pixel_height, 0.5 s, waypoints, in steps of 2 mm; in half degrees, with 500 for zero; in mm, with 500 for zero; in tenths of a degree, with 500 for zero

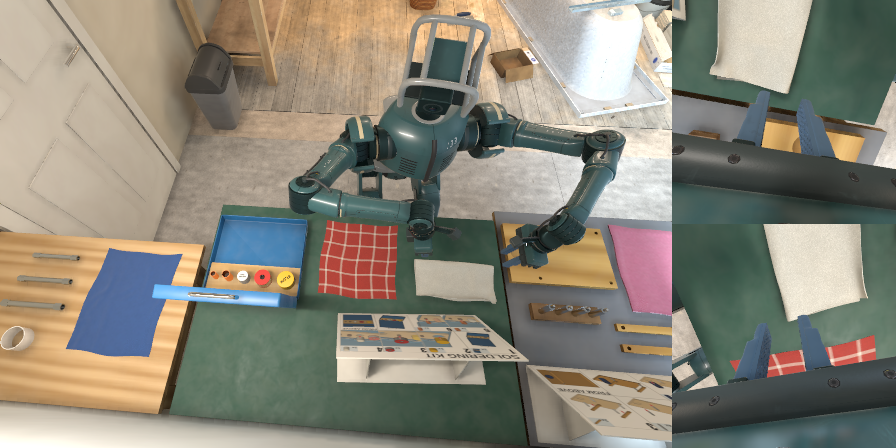R 256 945 392, 25 97 -3, -9 0 -100, 30. L 496 944 358, -26 97 1, 10 1 100, 30. Base. Camera 1899, -1 89 45, 100 1 0

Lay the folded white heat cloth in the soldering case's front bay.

R422259436501493500500 L487264436500494500500 B500500500
